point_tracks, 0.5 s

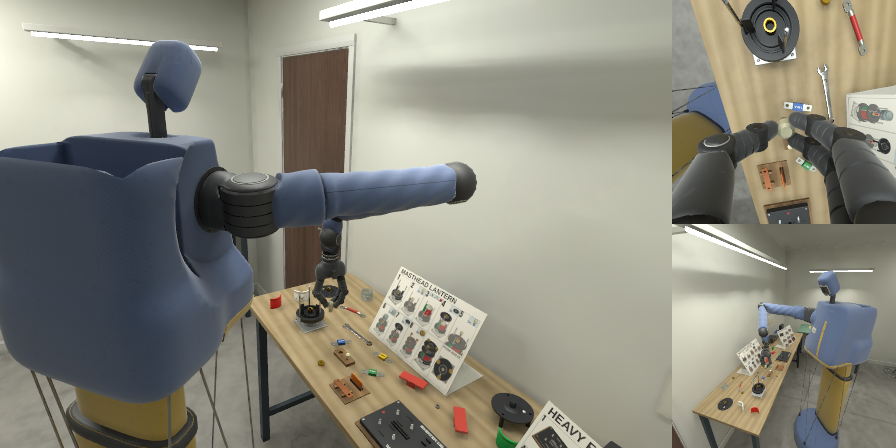R -21 291 1443, -1 93 37, 95 -11 30, 11, tips 0 -18 177, 15 15 178, -15 16 178. Base. Camera 1780, 3 -95 -32
0: (329.5, 272.4, 1.399)
1: (325.5, 301.4, 1.439)
2: (333.4, 300.0, 1.448)
3: (0.000, -0.018, 0.177)
4: (0.015, 0.015, 0.178)
5: (-0.015, 0.016, 0.178)
base: (0.000, 0.000, 0.000)

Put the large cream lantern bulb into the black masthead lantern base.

0: (312.9, 250.0, 1.482)
1: (312.0, 278.7, 1.517)
2: (317.0, 277.9, 1.521)
3: (0.000, -0.008, 0.173)
4: (0.015, 0.008, 0.175)
5: (-0.015, 0.008, 0.176)
